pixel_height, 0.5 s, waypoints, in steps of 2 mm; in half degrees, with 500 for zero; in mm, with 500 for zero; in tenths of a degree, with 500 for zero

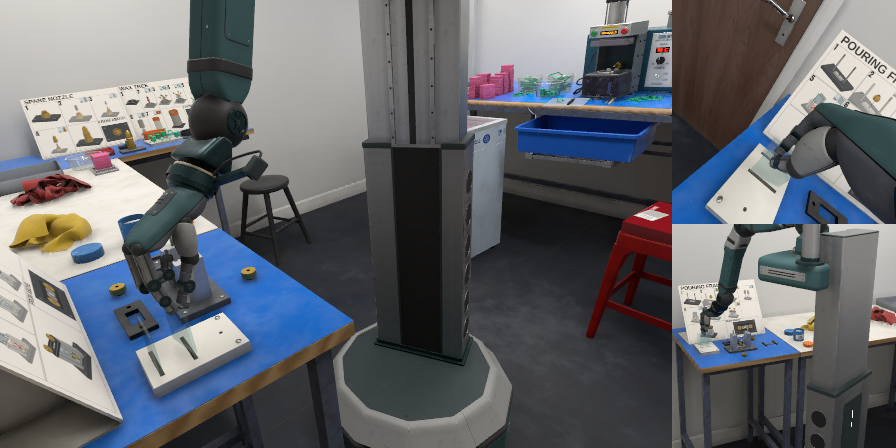R -225 271 443, 5 98 -19, -72 -9 -68, 0, tips 15 40 124, 17 54 126, 6 44 68. Base. Camera 1164, -4 39 92, 99 10 0

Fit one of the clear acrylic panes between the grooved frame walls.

R154208488500521500500t501511496i501490496m500501496 B500500500
